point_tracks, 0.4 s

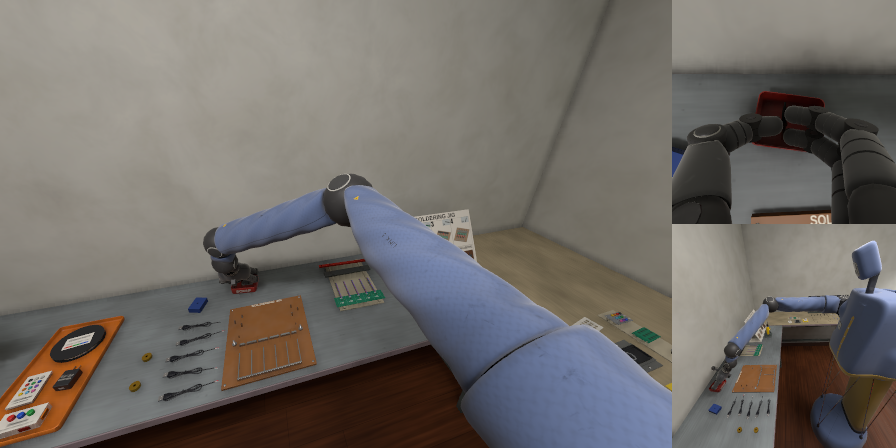R -393 235 1028, -13 43 89, 98 -10 19, 1, tips 0 -13 159, 15 10 160, -15 10 160. Base. Head -16 27. Camera 1524, 0 -89 -46
0: (234.3, 271.9, 0.921)
1: (238.4, 279.5, 1.026)
2: (243.6, 278.8, 1.030)
3: (0.000, -0.013, 0.159)
4: (0.015, 0.010, 0.160)
5: (-0.015, 0.010, 0.160)
base: (0.000, 0.000, 0.000)
head: (-0.277, 0.469)

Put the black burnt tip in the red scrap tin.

0: (233.8, 270.3, 0.917)
1: (237.3, 278.3, 1.022)
2: (243.9, 277.4, 1.027)
3: (0.000, -0.016, 0.159)
4: (0.015, 0.013, 0.160)
5: (-0.015, 0.013, 0.160)
